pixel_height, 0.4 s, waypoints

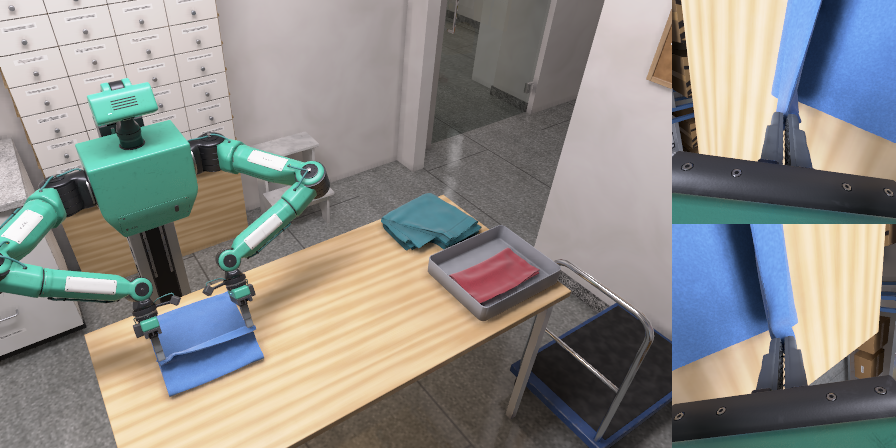R -526 1270 997, 28 82 -50, 39 -58 -72, 3. L -284 1270 1122, 28 82 -49, -39 57 73, 4. Base. Camera 1369, -1 62 79, 100 1 0

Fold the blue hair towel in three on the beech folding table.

R159351073491500495501 L244318075490499495501 B500500500
